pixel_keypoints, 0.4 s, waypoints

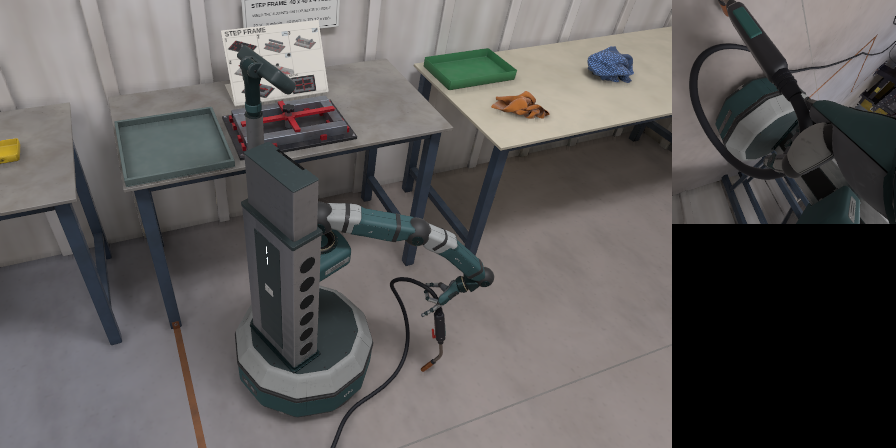R 356 261 2128, -76 -21 61, -42 88 -22, 51, tips 20 26 125, 27 144 97, 5 40 110. Base. Camera 2044, 5 -73 -68

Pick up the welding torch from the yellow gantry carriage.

R614613503592586504584614502t500500500i500501499m500500500 B500500500
